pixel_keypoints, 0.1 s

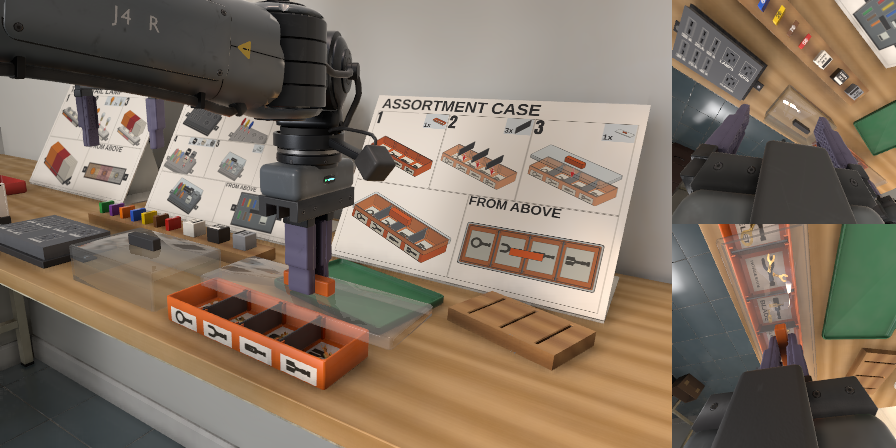R -29 56 522, -2 96 27, 57 -21 79, 13. L -326 -130 761, -2 96 27, 100 5 -8, 94. Base. Camera 281, 2 -96 -27

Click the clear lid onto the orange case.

R437412542432578551444570530 L281250500324374500253370500 B500500500
